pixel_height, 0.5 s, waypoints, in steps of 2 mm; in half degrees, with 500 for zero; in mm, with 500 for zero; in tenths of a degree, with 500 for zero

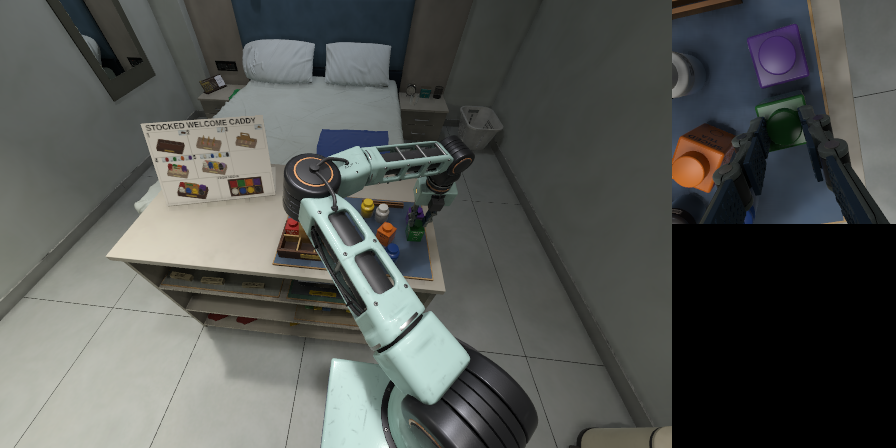R 268 603 524, 1 99 17, 100 0 -5, 30. Base. Camera 1480, 0 76 64, 100 0 0

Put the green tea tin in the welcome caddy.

R424187507500500500470 B500500500
